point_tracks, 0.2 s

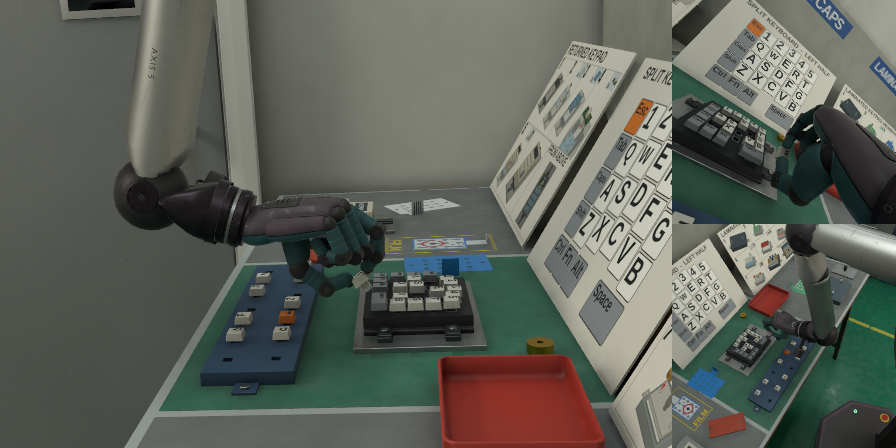R 29 60 895, 61 78 16, 79 -57 -21, 5, tips 18 33 106, 18 59 108, 7 45 63, -10 42 56, -22 42 51. Base. Camera 341, -5 -97 -24
0: (292.2, 190.6, 0.876)
1: (353.3, 287.6, 0.898)
2: (372.2, 274.4, 0.893)
3: (0.018, 0.033, 0.106)
4: (0.018, 0.059, 0.108)
5: (0.007, 0.045, 0.063)
6: (-0.010, 0.042, 0.056)
7: (-0.022, 0.042, 0.051)
base: (0.000, 0.000, 0.000)

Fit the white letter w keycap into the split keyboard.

0: (312.5, 184.8, 0.890)
1: (371.7, 281.5, 0.908)
2: (386.5, 270.0, 0.911)
3: (0.018, 0.037, 0.104)
4: (0.019, 0.055, 0.105)
6: (-0.011, 0.043, 0.056)
